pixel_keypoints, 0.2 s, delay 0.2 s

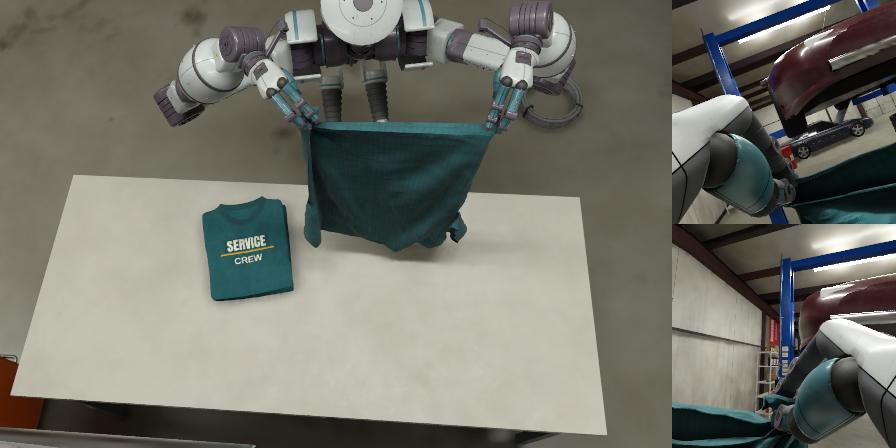R -57 -232 1289, 69 70 20, -7 34 -94, 0, tips 20 46 153, 30 65 155, 5 61 155. L 341 -216 1272, -28 89 35, 7 -35 94, 0, tips 20 -49 153, 30 -60 154, 7 -58 153. Base. Camera 2638, -3 -42 -91

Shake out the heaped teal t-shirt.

R439272504479330505479333505t505533486i499478490m502489494 L680249511659330510662333510t506469486i498520490m500508495 B519515478
